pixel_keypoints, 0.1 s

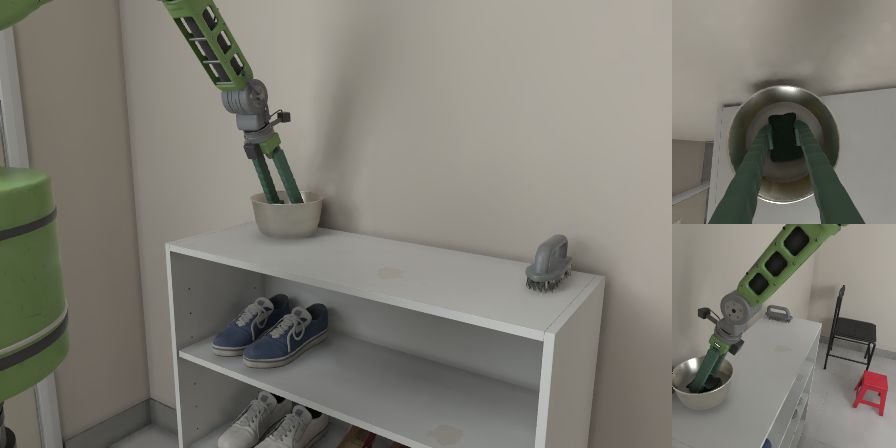R -116 -30 1477, 26 78 57, 83 13 -55, 41. Camera 1224, 0 -97 -23

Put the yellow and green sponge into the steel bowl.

R437421500438478506467484494
